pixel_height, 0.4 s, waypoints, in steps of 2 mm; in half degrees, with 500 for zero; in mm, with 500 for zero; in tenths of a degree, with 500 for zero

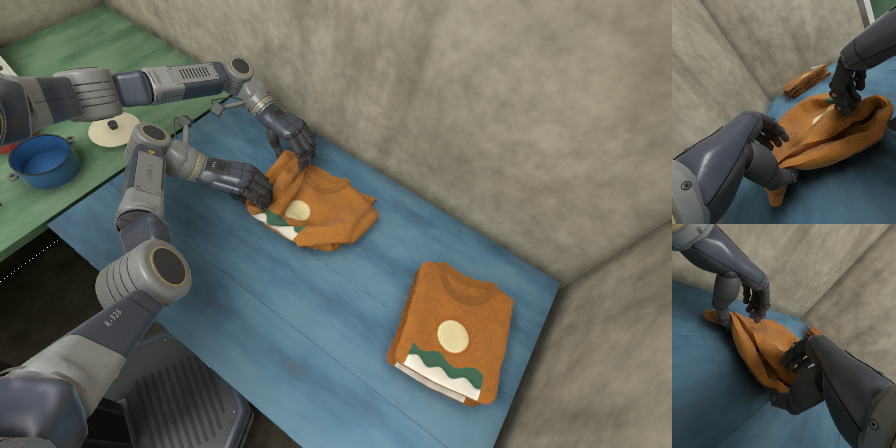R -109 708 507, 38 92 -3, 93 -38 -1, 40, tips 15 19 124, 21 74 125, 4 75 125, -12 75 121, -28 76 110. L -28 709 613, 31 88 -37, -75 47 47, 41, tips 15 -19 125, 21 -75 125, 4 -74 126, -13 -75 121, -27 -77 109. Base. Camera 1531, 9 84 53, 99 -11 0

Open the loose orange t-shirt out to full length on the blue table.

R230183416528500538501t500500500i500500500m500500500r499499501l500500500 L269144417524500531501t500500500i500499500m500499500r500500500l500500500
